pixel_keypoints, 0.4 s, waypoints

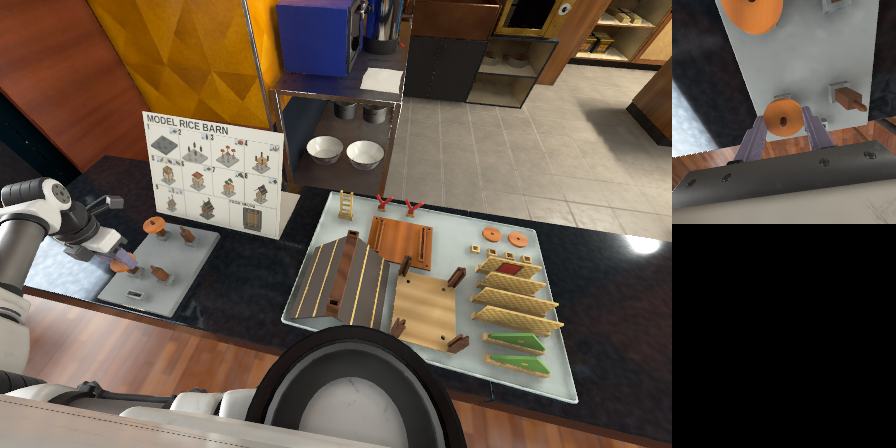R -525 90 640, -1 60 80, 98 18 -13, 47. Base. Head 8 52. Camera 647, 0 -62 -79

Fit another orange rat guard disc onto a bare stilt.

R249513503271550504301560501 B500500500
